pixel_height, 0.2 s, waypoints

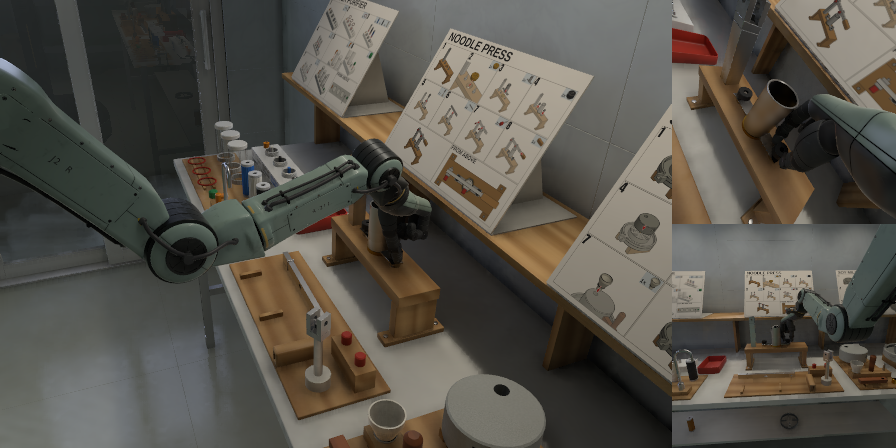R 135 601 979, 0 100 0, 61 -1 79, 1, tips 6 41 149, 34 69 150, 8 53 84, -14 50 75. Camera 746, 1 49 87, 100 -2 0

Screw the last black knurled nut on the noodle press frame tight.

R395248145500500500499t512507498i494494497m500500500r500500499
